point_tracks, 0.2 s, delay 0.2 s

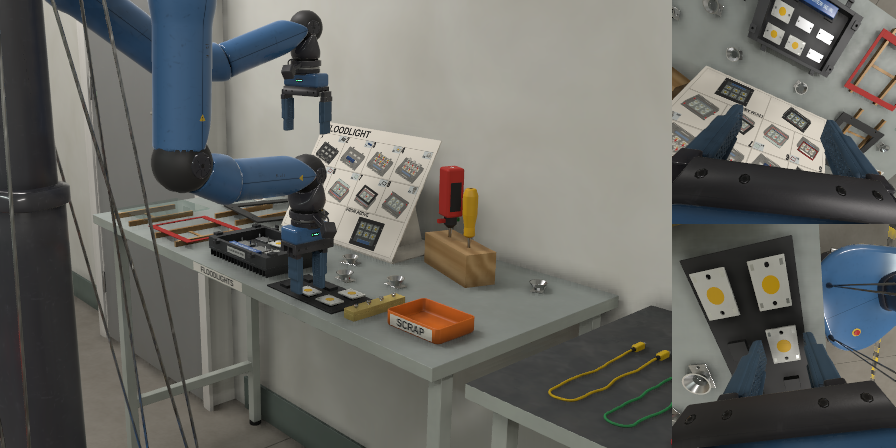R -56 119 1621, 0 97 25, -77 16 -62, 46. L -68 -224 1882, 0 97 26, -82 -15 56, 94. Base. Camera 557, 0 -97 -26
0: (306.3, 224.6, 1.591)
1: (319.9, 279.6, 1.641)
2: (293.7, 286.5, 1.601)
10: (305.1, 73.1, 1.851)
11: (286.1, 123.8, 1.914)
12: (325.5, 127.9, 1.850)
base: (0.000, 0.000, 0.000)

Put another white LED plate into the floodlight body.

0: (306.3, 227.1, 1.592)
1: (315.7, 283.0, 1.636)
2: (298.3, 287.7, 1.609)
10: (304.9, 73.1, 1.851)
11: (285.9, 123.8, 1.913)
12: (325.3, 127.9, 1.850)
